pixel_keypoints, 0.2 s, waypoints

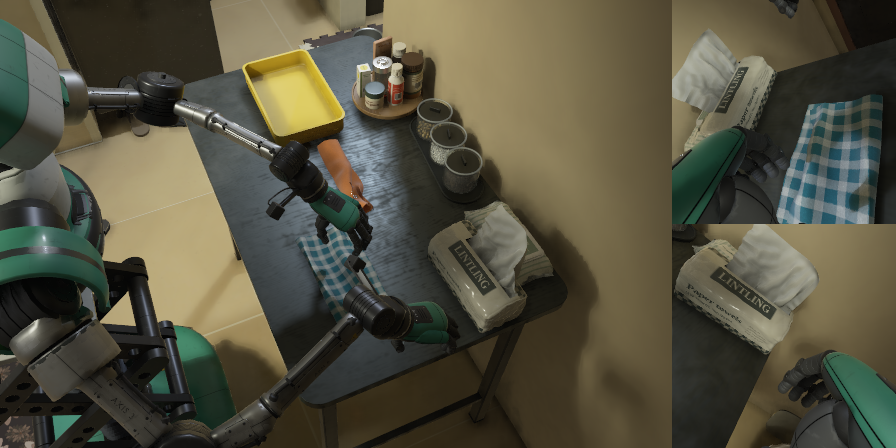R 146 204 1112, 3 62 79, 93 -31 20, 56, tips 15 12 124, 21 82 126, 4 82 125, -13 82 122, -28 85 109. L 10 42 1314, 5 61 79, -91 -30 29, 56, tips 15 -11 125, 21 -82 125, 4 -82 125, -12 -83 122, -28 -84 109. Base. Camera 1127, -2 -61 -79

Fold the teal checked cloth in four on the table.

R587618500563681501599660500t500500500i500499500l500500500 L501478497491522499518543495t500500499i500500500m500499500r500500500 B500500500
